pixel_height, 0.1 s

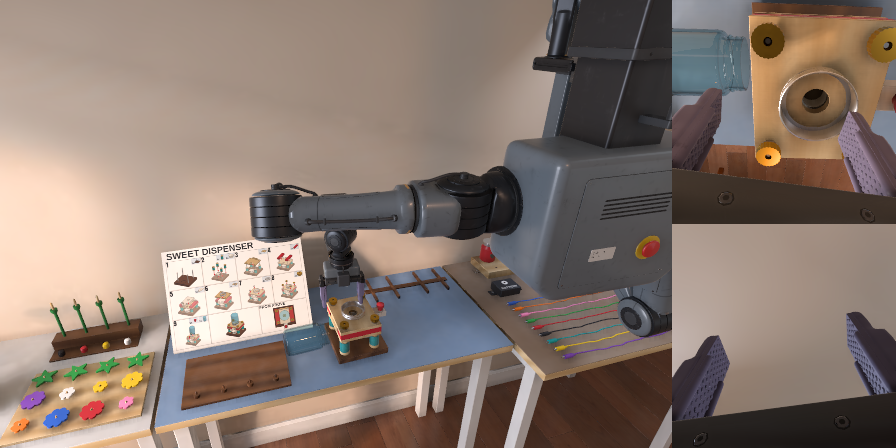R 598 372 1229, -27 -30 91, -87 49 -9, 94. L 2 687 896, 0 100 0, 99 0 14, 94. Base. Camera 845, -1 44 90, 100 2 0

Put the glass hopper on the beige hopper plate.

R521154473 L332301157500463500500 B500500500
